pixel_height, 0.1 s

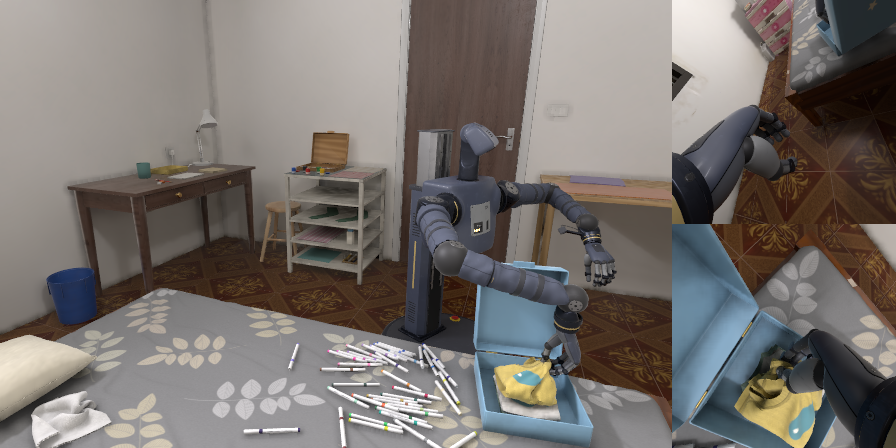R 579 687 999, -55 80 25, 79 59 -17, 0, tips 17 47 121, 20 60 126, 3 58 125, -12 54 119, -28 55 109. L 939 615 1394, -1 100 -9, 2 9 100, 34, tips 15 -23 124, 21 -71 125, 4 -72 125, -13 -72 122, -28 -74 109. Base. Camera 791, 0 28 96, 100 0 0

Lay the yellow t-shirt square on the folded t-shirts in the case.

R544362100t505532480i499474488m501489495r500500500l500501500 L592280177500500500499t500499500m500500499l500500500 B500500500
